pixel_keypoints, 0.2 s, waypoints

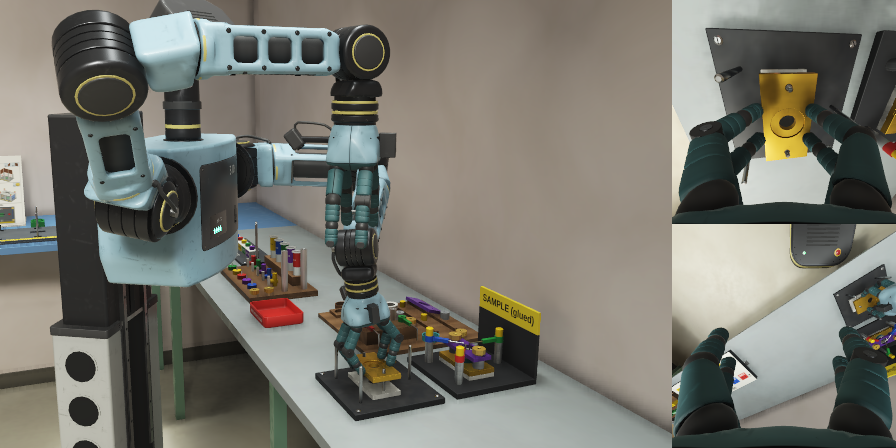R 23 3 911, -1 98 20, 16 -20 97, 112, tips 19 -66 131, 19 66 131, -19 66 131, -19 -66 131. L 65 252 1284, 13 96 25, 91 -21 35, 42, tips 19 30 131, 19 -29 130, -19 -29 130, -19 30 131. Base. Camera 566, 1 -98 -20

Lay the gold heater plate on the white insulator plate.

R517365500 L526627504546711501523722506t500489498i500515497m500514497r500484496 B500500500
